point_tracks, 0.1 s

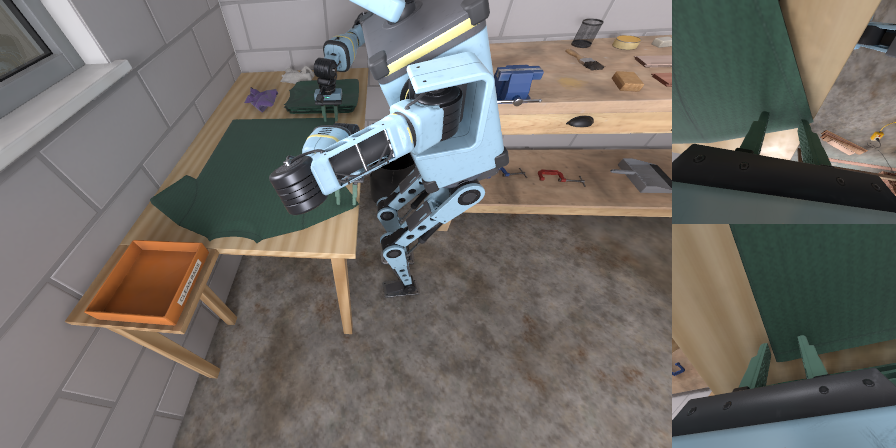R -23 -471 1245, 8 62 78, -99 -4 14, 39. L 34 -77 918, 4 85 52, 99 4 -14, 41. Base. Camera 1481, -8 -63 -77
0: (326.9, 90.3, 1.152)
1: (336.4, 117.0, 1.241)
2: (323.3, 117.1, 1.249)
10: (344.8, 164.3, 0.855)
11: (354.8, 199.9, 0.913)
12: (336.2, 199.3, 0.922)
base: (0.000, 0.000, 0.000)

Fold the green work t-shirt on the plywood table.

0: (327.1, 91.5, 1.155)
1: (336.5, 118.0, 1.245)
2: (323.4, 118.2, 1.253)
10: (345.2, 165.9, 0.859)
11: (355.1, 201.2, 0.918)
12: (336.6, 200.6, 0.926)
